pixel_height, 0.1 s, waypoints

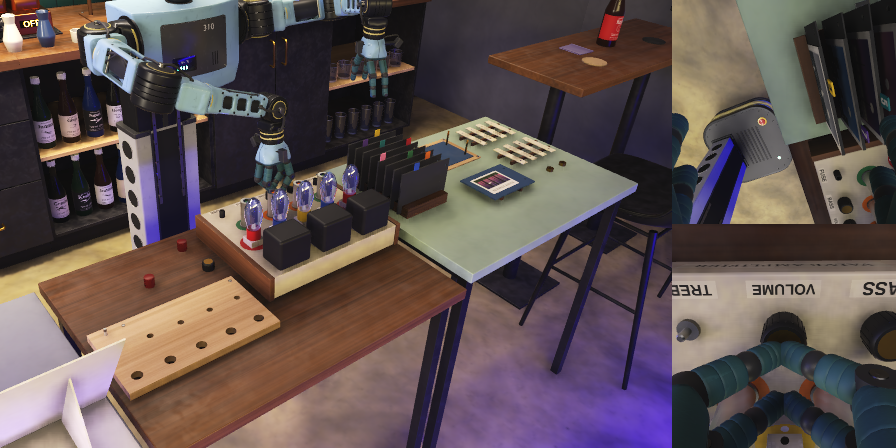R -102 842 1463, 8 99 -10, 76 0 65, 0, tips 18 -6 127, 19 4 127, -19 5 128, -19 -5 128. L 135 647 1754, 0 100 0, 39 0 -92, 112, tips 19 66 131, 19 -66 131, -19 -66 131, -19 66 131. Base. Camera 952, 4 54 84, 100 -7 0

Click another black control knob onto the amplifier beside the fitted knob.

R275186118499500499506t500493504i500509504m500508502r500492502 L368082305500500500500 B499500499
